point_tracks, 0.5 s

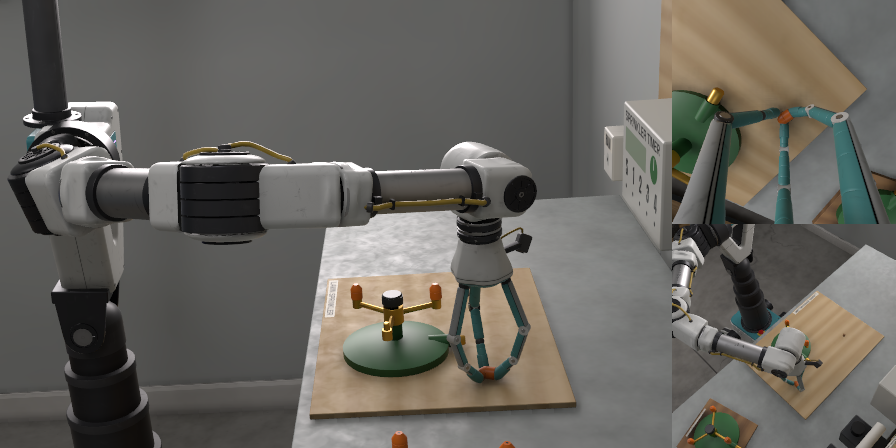R 212 207 1399, 10 93 34, 11 33 -94, 15, tips 0 -14 199, 12 7 199, -13 8 199. Base. Camera 718, -8 -93 -35
0: (481.7, 292.0, 1.358)
1: (482.5, 363.6, 1.416)
2: (488.7, 375.5, 1.383)
3: (0.000, -0.014, 0.199)
4: (0.012, 0.007, 0.199)
5: (-0.013, 0.008, 0.199)
base: (0.000, 0.000, 0.000)

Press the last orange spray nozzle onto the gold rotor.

0: (449.0, 290.4, 1.376)
1: (480.7, 359.3, 1.423)
2: (488.6, 370.9, 1.369)
3: (0.000, -0.025, 0.199)
4: (0.023, 0.013, 0.199)
5: (-0.023, 0.013, 0.200)
